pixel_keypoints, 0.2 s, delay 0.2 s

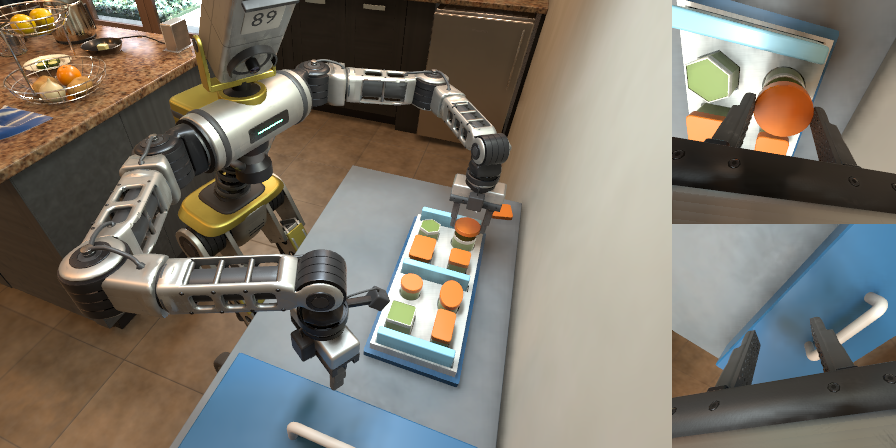R -18 223 645, 0 74 68, 57 55 -61, 55. L 317 0 978, 1 73 68, 93 25 -27, 59. Base. Camera 767, 0 -74 -68

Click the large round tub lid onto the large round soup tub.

R486644500475683500501737500 L639453521642516521614505517 B500500500
